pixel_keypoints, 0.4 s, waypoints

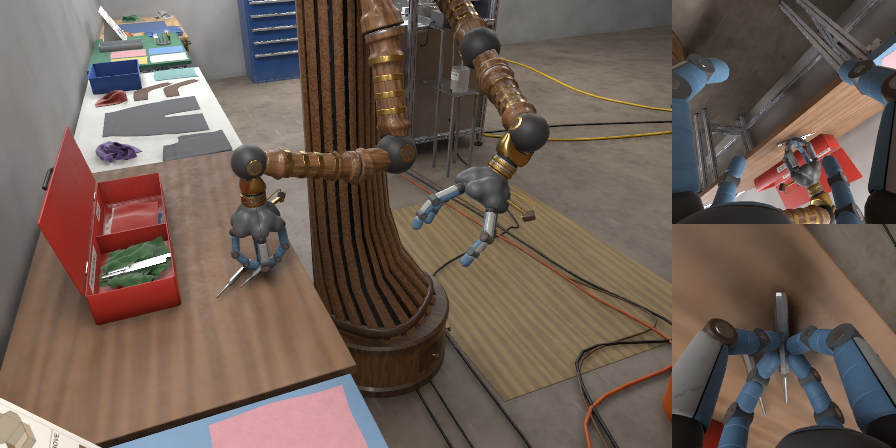R -187 103 1270, 3 86 51, 29 48 -83, 17, tips 0 -20 174, 16 2 172, 2 17 173, -17 -2 173. L 252 30 1131, -54 79 29, 29 50 -82, 160, tips 0 89 179, 90 0 179, 0 -90 179, -90 0 179. Base. Camera 1599, -3 -86 -51

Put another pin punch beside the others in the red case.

R421493497425551492426558502t500501499i497498498m498495497r504502497 L642455500628550503593490498t500500500i501500499m500501500r500500499 B500500500
